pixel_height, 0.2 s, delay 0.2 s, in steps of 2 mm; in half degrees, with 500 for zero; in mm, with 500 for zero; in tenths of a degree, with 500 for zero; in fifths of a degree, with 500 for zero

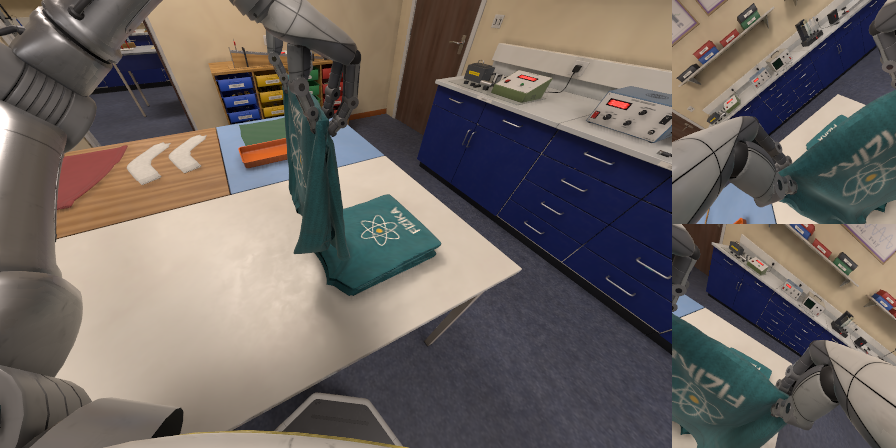R -17 141 359, 1 100 0, 94 0 34, 2, tips 16 35 135, 25 52 135, 6 55 136, -12 53 132. L -89 142 558, 0 100 0, -94 0 -34, 3, tips 16 -34 135, 25 -52 135, 7 -54 137, -11 -52 132. Base. Head 6 46. Camera 1379, 0 72 69, 100 0 0

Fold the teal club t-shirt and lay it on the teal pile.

R324120619500500500498t507549475i491474486m499484491r500499500 L294084619500500500497t507450474i492526486m497517490r500501500 B500500500
